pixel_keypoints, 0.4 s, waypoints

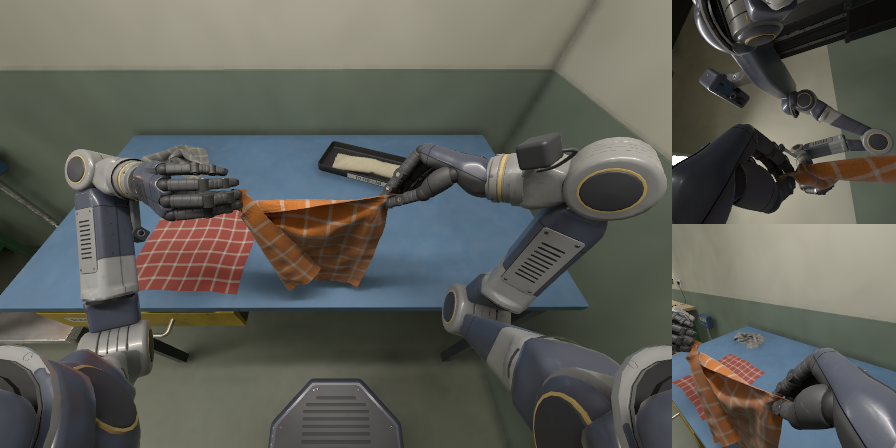R 88 -41 400, -67 50 55, -31 -86 40, 0, tips 15 42 125, 22 52 126, 4 49 126, -12 47 122, -27 49 109. L -157 -37 387, 95 -6 30, -29 -39 87, 0, tips 16 -41 123, 20 -56 125, 4 -54 125, -12 -50 122, -28 -51 109. Base. Head 0 52. Camera 1462, 0 -61 -79

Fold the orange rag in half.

R618392549555475534550461535t502519492i497488495m501493497r500500500l500501500 L312470540401466538400471539t501488495i500509497m500503499l500500500 B500500500
